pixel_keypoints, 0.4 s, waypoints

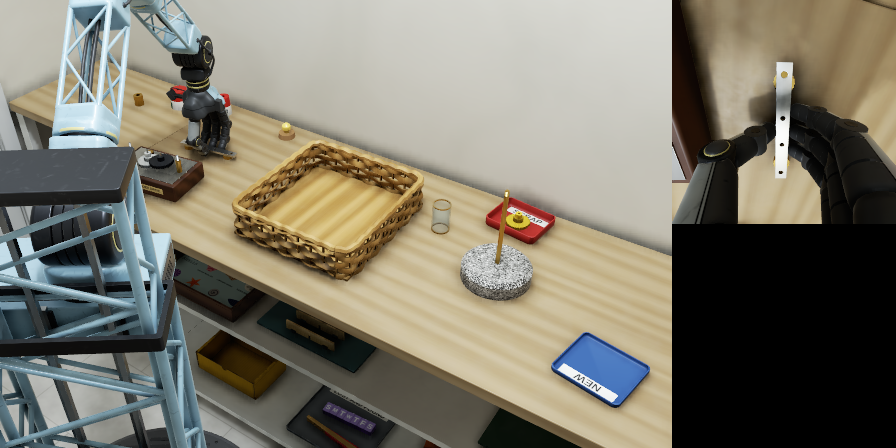R -347 -216 2055, 4 78 63, 45 -57 68, 15, tips 0 -22 176, 30 16 178, 0 16 178, -30 17 178. Base. Camera 1887, -2 -80 -60

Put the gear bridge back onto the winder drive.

R365315495370375498374370493t500514494i500493497m500493498r500492497 B500500500
